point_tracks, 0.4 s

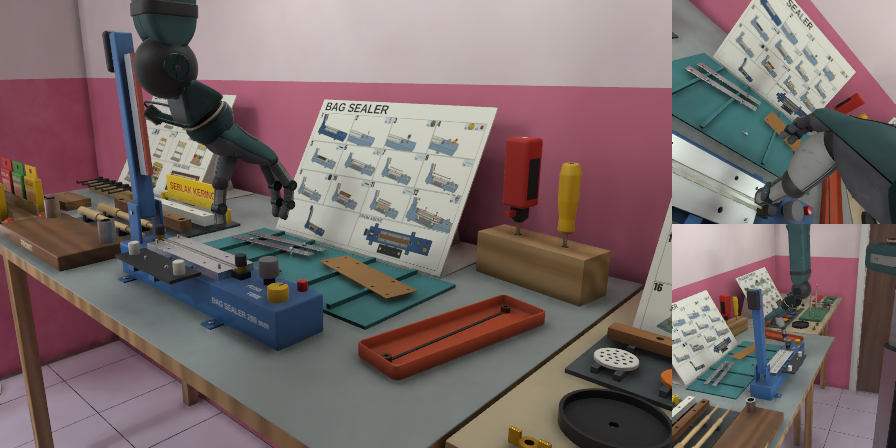R -122 -14 843, 2 96 26, 81 -17 57, 81, tips 15 -1 124, 24 94 126, 6 95 125. Base. Camera 1138, -1 -96 -26
0: (246.1, 129.6, 0.811)
1: (218.7, 218.9, 0.814)
2: (280.6, 207.9, 0.871)
3: (0.015, -0.001, 0.124)
4: (0.024, 0.094, 0.126)
5: (0.006, 0.095, 0.125)
base: (0.000, 0.000, 0.000)

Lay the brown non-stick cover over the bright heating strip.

0: (311.4, 141.2, 0.843)
1: (287.5, 226.1, 0.852)
2: (338.2, 216.8, 0.898)
3: (0.015, 0.006, 0.124)
4: (0.024, 0.090, 0.125)
5: (0.006, 0.091, 0.125)
